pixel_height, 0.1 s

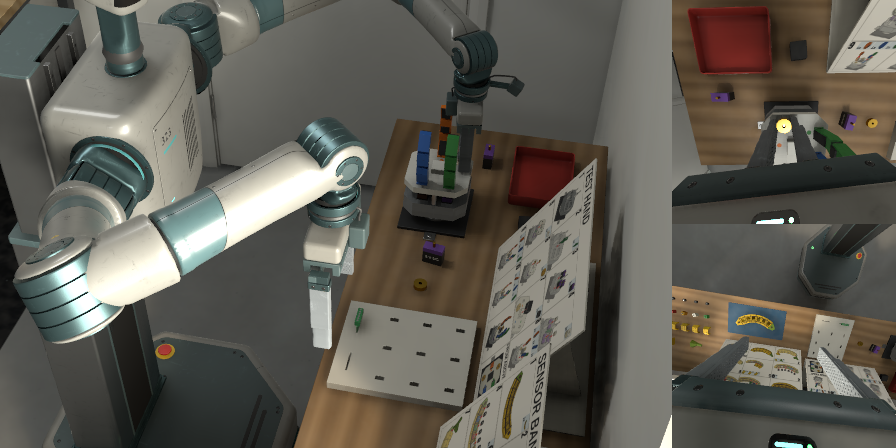R -13 1021 936, 0 100 0, 22 0 98, 128. L 247 1309 1582, 0 100 0, -10 0 -100, 26. Base. Camera 1435, -1 68 73, 100 1 0

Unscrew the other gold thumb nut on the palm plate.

R333300414500500500500 L463160126500429500474
